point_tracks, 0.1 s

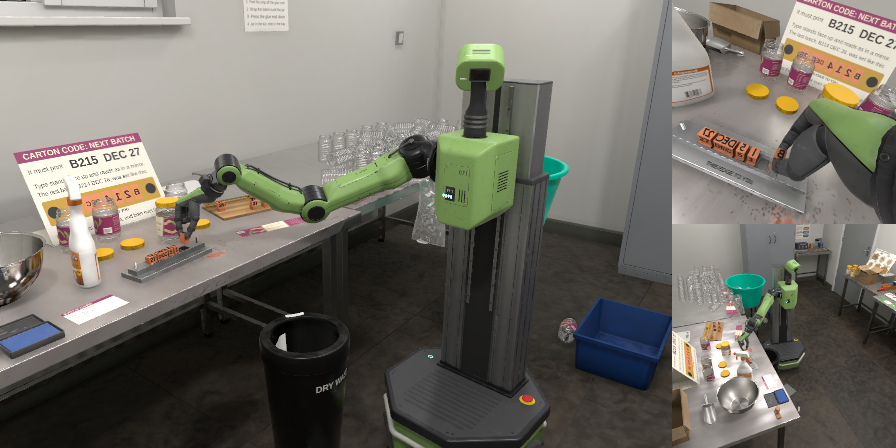R -423 24 1578, -17 98 7, -85 -18 49, 5, tips 16 33 124, 16 59 126, 6 45 63, -10 43 56. Base. Camera 614, -1 -94 -33
0: (190.2, 189.3, 1.570)
1: (186.7, 232.5, 1.572)
2: (180.4, 230.8, 1.584)
3: (0.016, 0.033, 0.124)
4: (0.016, 0.059, 0.126)
5: (0.006, 0.045, 0.063)
6: (-0.010, 0.043, 0.056)
base: (0.000, 0.000, 0.000)

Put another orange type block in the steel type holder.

0: (190.4, 191.1, 1.572)
1: (186.3, 234.1, 1.575)
2: (181.1, 232.7, 1.585)
3: (0.018, 0.047, 0.119)
4: (0.018, 0.045, 0.121)
